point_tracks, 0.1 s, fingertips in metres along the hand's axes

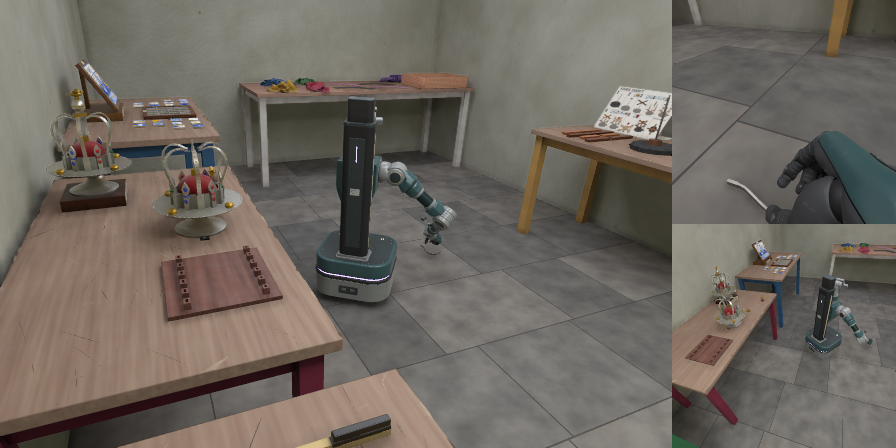R 583 112 2824, -28 53 80, 89 -17 43, 10, tips 15 29 125, 15 64 125, 7 43 75, -10 40 66, -22 39 60. Base. Camera 1308, 3 -92 -40
0: (436.5, 230.9, 2.729)
1: (425.8, 241.2, 2.818)
2: (429.6, 240.3, 2.831)
3 thumb: (0.015, 0.029, 0.125)
4 index: (0.015, 0.064, 0.125)
5 middle: (0.007, 0.043, 0.075)
6 ring: (-0.010, 0.040, 0.066)
7 little: (-0.022, 0.039, 0.060)
base: (0.000, 0.000, 0.000)

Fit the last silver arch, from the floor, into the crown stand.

0: (436.5, 231.8, 2.731)
1: (425.9, 242.0, 2.821)
2: (429.6, 241.1, 2.833)
6 ring: (-0.010, 0.041, 0.066)
7 little: (-0.021, 0.039, 0.060)
